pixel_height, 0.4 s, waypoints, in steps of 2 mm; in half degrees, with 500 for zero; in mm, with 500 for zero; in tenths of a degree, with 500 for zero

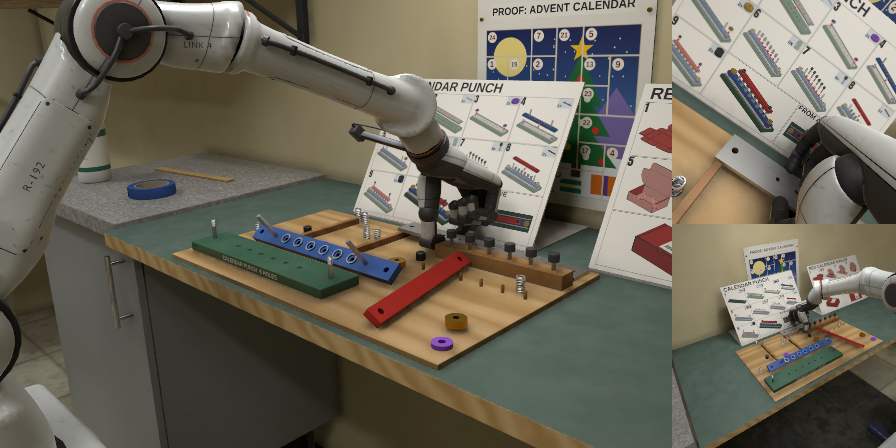R 177 358 1074, 1 100 5, 75 -4 67, 19, tips 24 39 154, 24 97 156, 9 62 97, -14 57 86, -30 57 78. Base. Camera 1229, -1 28 96, 100 5 0

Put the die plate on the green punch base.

R450242437501500502484t502520492i503480491m501501493r499501495l499502495 B500500500
